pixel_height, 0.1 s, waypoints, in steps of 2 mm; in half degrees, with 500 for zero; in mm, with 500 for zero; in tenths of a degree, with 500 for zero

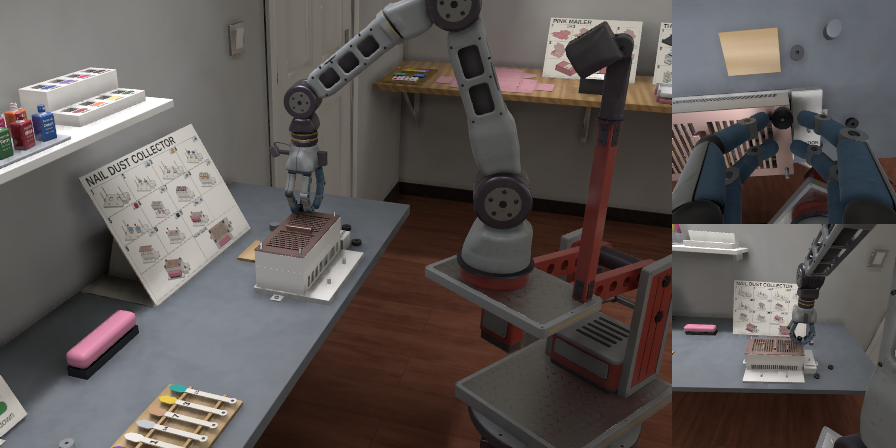R -69 631 1542, 1 100 0, 38 0 93, 30, tips 18 -24 146, 18 23 147, -18 15 144, -18 -14 144. Base. Camera 1530, 0 40 92, 100 0 0

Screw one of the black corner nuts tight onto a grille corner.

R305202450500412500498t500502501i500501499m500507502r500493502 B499500500
